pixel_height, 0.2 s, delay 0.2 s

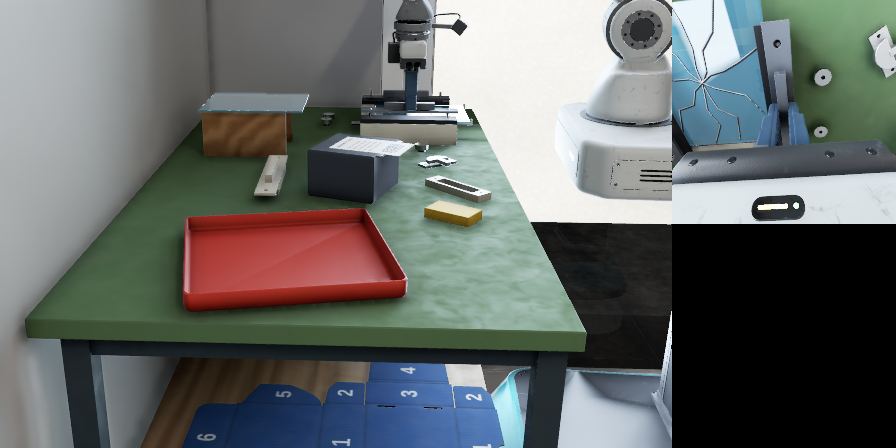R 143 324 1554, 1 100 0, -5 0 -100, 10. Base. Camera 402, 0 34 94, 100 0 0

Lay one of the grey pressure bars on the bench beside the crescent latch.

R408087112500529500497
